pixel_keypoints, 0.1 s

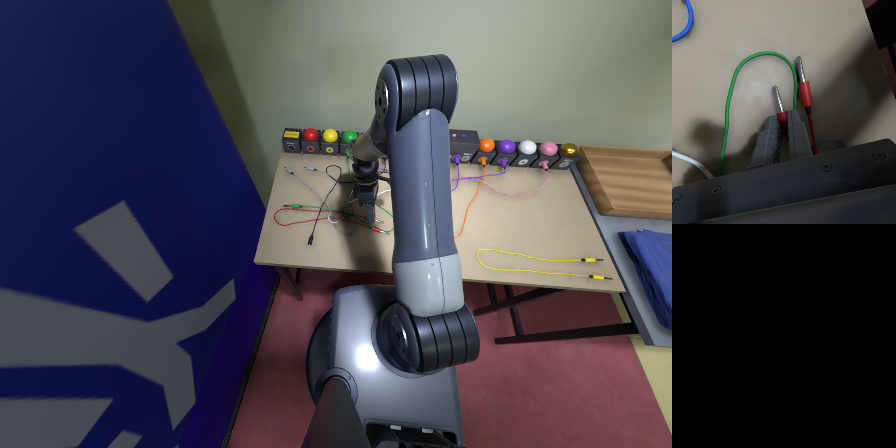R 118 -26 817, 18 80 57, -24 60 -76, 12. Base. Head 5 62. Camera 729, 0 -47 -88

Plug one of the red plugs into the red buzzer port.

R531438499535485495534490506 B500500500
